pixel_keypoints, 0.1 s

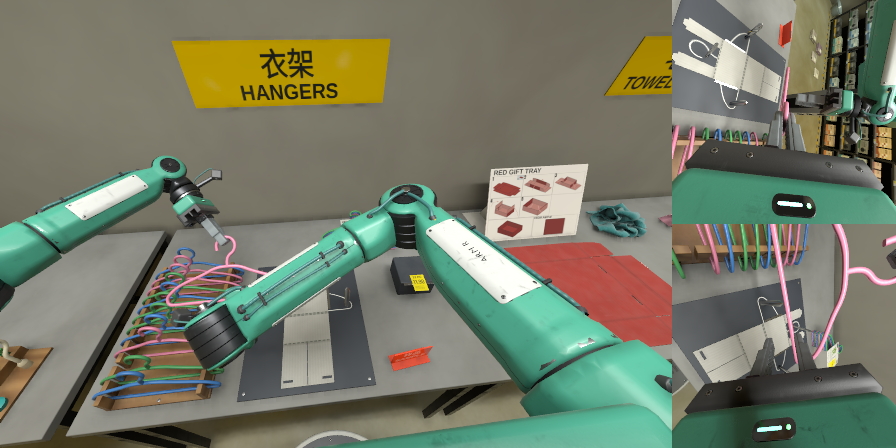R -190 191 563, -7 13 99, -8 -99 13, 30. L -285 40 608, 63 78 5, 8 0 -100, 6. Base. Camera 743, 0 -73 -68

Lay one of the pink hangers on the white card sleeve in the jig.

R402640501 L379473539406526533409525520 B500500500
